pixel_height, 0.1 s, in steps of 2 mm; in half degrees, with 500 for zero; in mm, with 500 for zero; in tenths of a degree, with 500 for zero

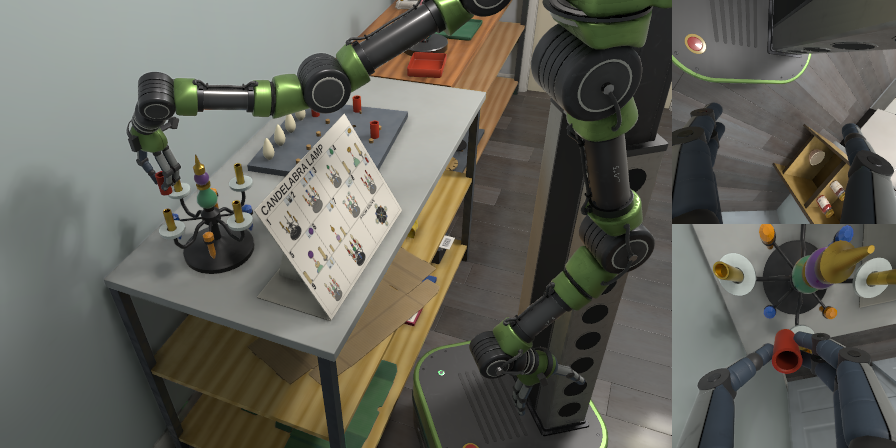R -457 779 1175, 3 100 -1, 84 -3 -54, 19, tips 0 -18 145, 12 19 146, -12 18 146. L 397 1216 865, 39 92 7, 91 -39 16, 126, tips 0 75 145, 12 -74 147, -12 -74 147. Base. Camera 1810, -5 62 78, 100 7 0

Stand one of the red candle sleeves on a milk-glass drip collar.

R160192514500493500485t500507498i500493498m500494498 L548392297 B500500500
